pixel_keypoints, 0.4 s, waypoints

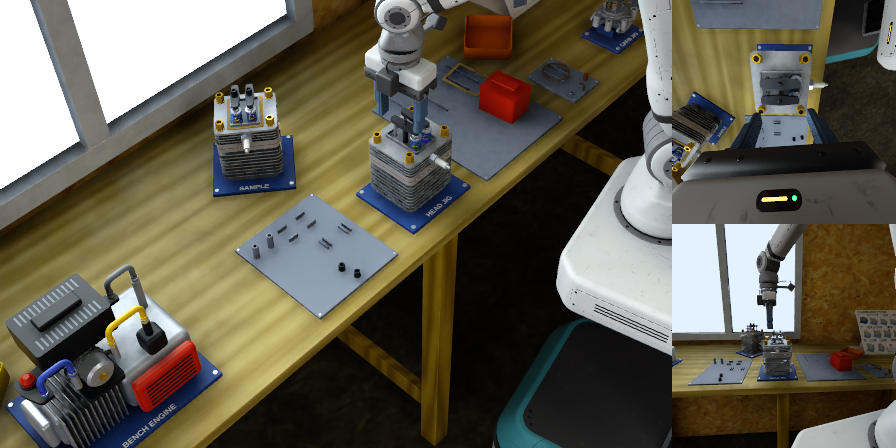R 108 -180 1569, 6 67 74, 77 45 -46, 65. Base. Camera 1247, -6 -67 -74

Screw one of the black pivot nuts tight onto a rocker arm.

R542319482532403471557402494 B500500500
